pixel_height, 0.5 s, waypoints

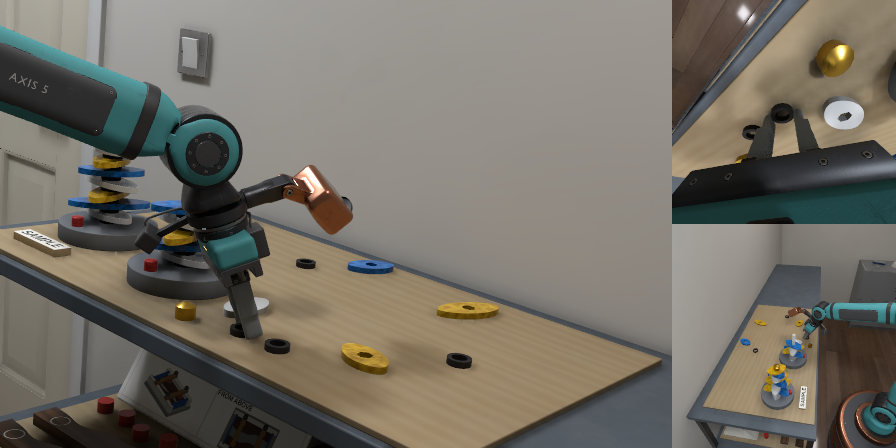R -62 393 1100, 32 94 12, -34 0 94, 27. Base. Camera 417, 3 23 97, 99 -11 0

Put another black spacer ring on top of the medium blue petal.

R244254100500500500491 B500500500
